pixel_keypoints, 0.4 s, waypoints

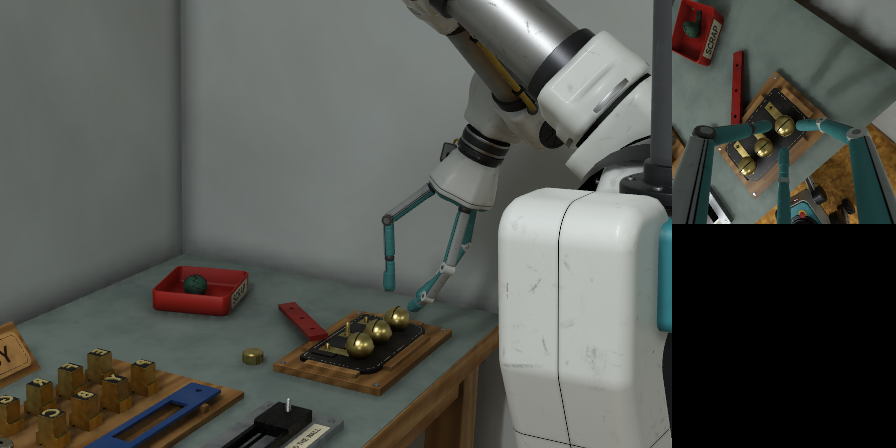R 95 89 1420, -39 85 36, 87 46 -15, 39, tips 0 -26 199, 23 13 199, -22 12 199. Base. Camera 534, 3 -96 -27

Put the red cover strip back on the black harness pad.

R613478499552580499596614499t500500500i500500500m500500500 B500500500
